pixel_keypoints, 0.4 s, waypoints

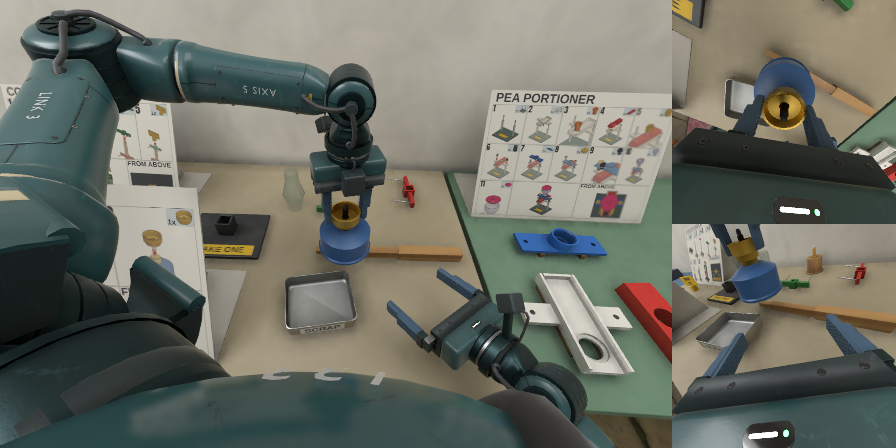R 147 119 495, -53 -42 74, 84 -39 38, 110. L 17 -19 511, -1 69 72, 98 -15 16, 54. Base. Head 32 46. Camera 514, 0 -70 -72

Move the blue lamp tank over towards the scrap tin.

R644673499 L562435474568511477534520480 B500500500 E499500
